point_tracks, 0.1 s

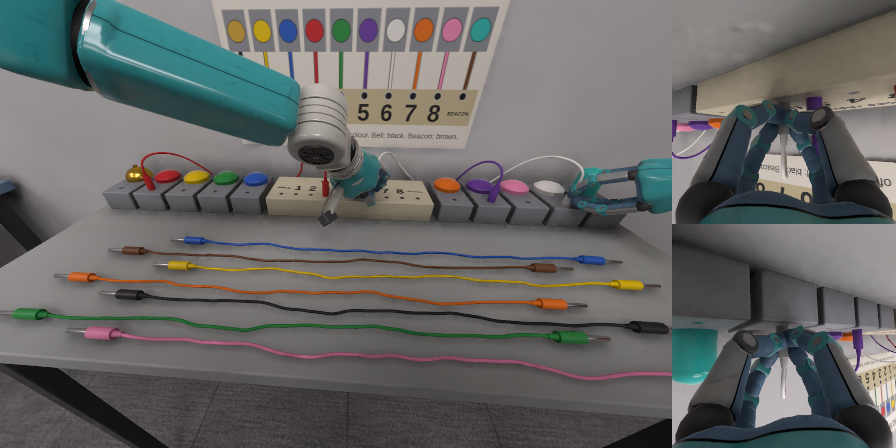R 452 -48 447, -43 13 90, -81 -50 -31, 4, tips 0 -3 121, 5 0 122, 0 14 122, -15 0 122. L 65 -65 471, 40 22 89, -87 40 29, 4, tips 0 3 120, 6 0 121, 0 -15 121, -14 0 121. Base. Head 0 35. Camera 277, 0 -82 -57
0: (691.6, 178.4, 0.339)
1: (581.4, 200.7, 0.451)
2: (575.1, 193.9, 0.443)
3: (0.000, -0.003, 0.121)
4: (0.005, 0.000, 0.122)
5: (0.000, 0.014, 0.122)
6: (-0.015, 0.000, 0.122)
10: (346.1, 162.7, 0.364)
11: (362.4, 192.6, 0.474)
12: (373.5, 187.2, 0.467)
13: (0.000, 0.003, 0.120)
14: (0.006, 0.000, 0.121)
15: (0.000, -0.015, 0.121)
16: (-0.014, 0.000, 0.121)
base: (0.000, 0.000, 0.000)
head: (0.001, 0.610)

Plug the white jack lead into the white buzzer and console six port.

0: (691.7, 179.6, 0.339)
1: (581.0, 201.2, 0.450)
2: (575.7, 195.5, 0.444)
3: (0.000, 0.002, 0.118)
4: (-0.004, 0.000, 0.117)
5: (0.000, 0.006, 0.118)
6: (-0.007, 0.000, 0.118)
10: (345.9, 163.8, 0.365)
11: (363.3, 193.0, 0.474)
12: (372.6, 188.4, 0.468)
13: (0.000, -0.007, 0.111)
14: (-0.014, 0.000, 0.105)
15: (0.000, 0.008, 0.106)
16: (0.008, 0.000, 0.106)
